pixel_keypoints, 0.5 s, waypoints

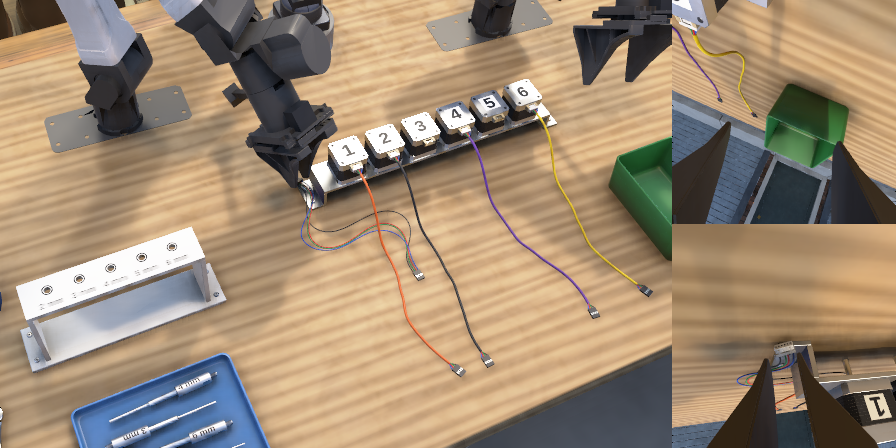R -53 -65 1191, 41 79 45, 68 -60 42, 20. L 369 -202 1198, 1 97 24, 88 -12 47, 75. Camera 961, 5 -57 -82

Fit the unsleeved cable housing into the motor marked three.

R422317503449443503470419503
